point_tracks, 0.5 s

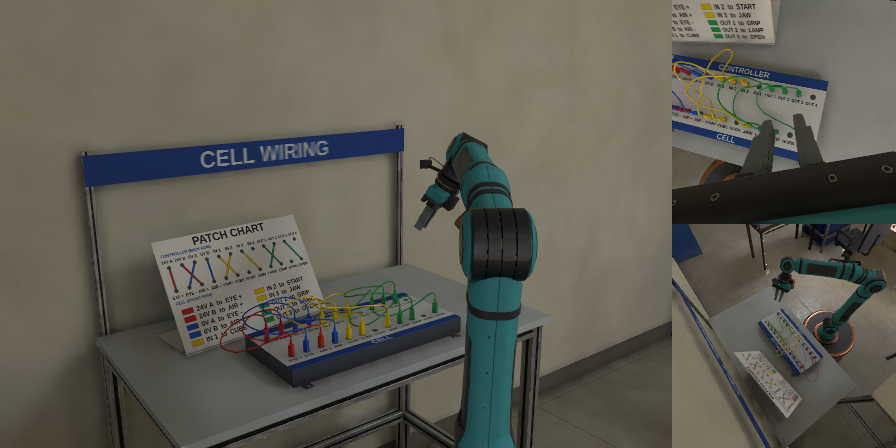R 226 -1 1665, -43 77 47, 52 -21 83, 23. Camera 694, -2 -97 -24
0: (444.4, 186.1, 1.609)
1: (417.8, 224.5, 1.647)
2: (424.5, 221.0, 1.683)

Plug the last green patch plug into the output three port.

0: (449.6, 190.7, 1.578)
1: (423.3, 229.8, 1.620)
2: (431.1, 226.3, 1.654)
